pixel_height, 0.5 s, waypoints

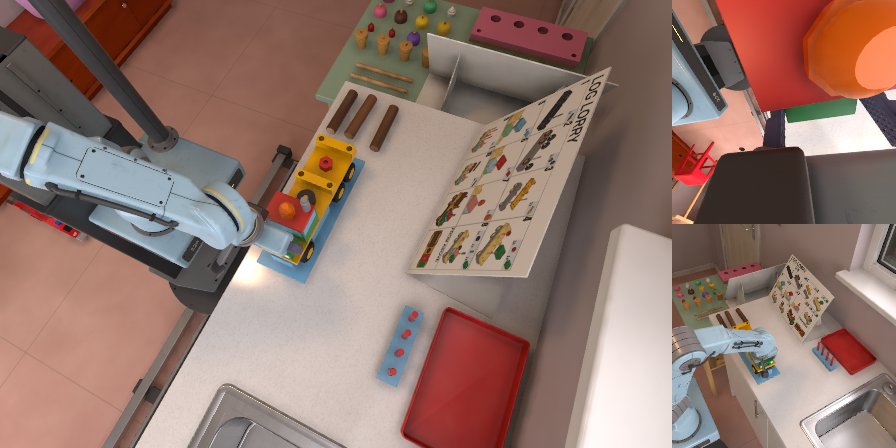R -184 667 256, 10 97 21, 90 -1 -43, 72. Base. Camera 769, -6 92 38, 100 6 0

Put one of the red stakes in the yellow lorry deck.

R268235131500511500492 B500500500
